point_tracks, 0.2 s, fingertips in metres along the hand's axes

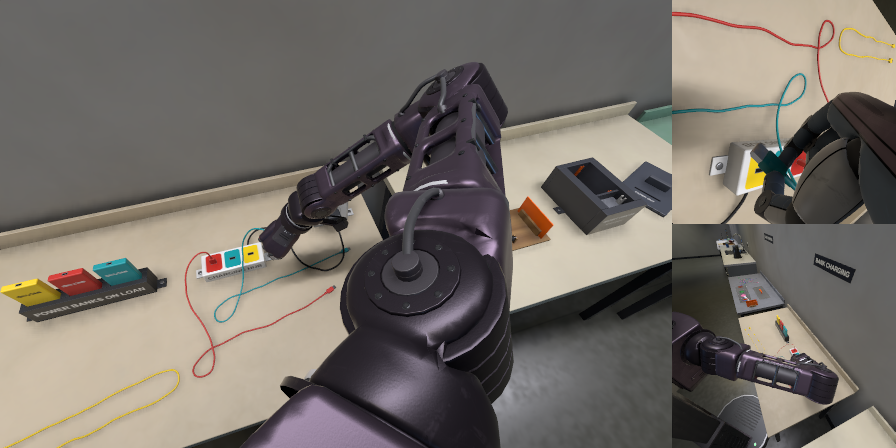R -128 40 713, -30 0 95, -53 83 -17, 3, tips 18 27 90, 15 47 94, 5 38 52, -8 37 47, -19 36 43. Base. Head -61 53. Camera 717, 0 -60 -80
0: (286.1, 244.3, 0.598)
1: (280.5, 236.4, 0.715)
2: (274.7, 245.1, 0.711)
3 thumb: (0.018, 0.027, 0.090)
4 index: (0.015, 0.047, 0.094)
5 middle: (0.005, 0.038, 0.052)
6 ring: (-0.008, 0.037, 0.047)
7 little: (-0.019, 0.036, 0.043)
base: (0.000, 0.000, 0.000)
head: (-1.071, 0.921)

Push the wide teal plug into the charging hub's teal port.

0: (276.2, 249.5, 0.598)
1: (269.9, 237.1, 0.711)
2: (263.9, 244.0, 0.708)
3 thumb: (0.019, 0.052, 0.074)
4 index: (0.023, 0.019, 0.066)
6 ring: (-0.008, 0.036, 0.047)
head: (-1.068, 0.921)
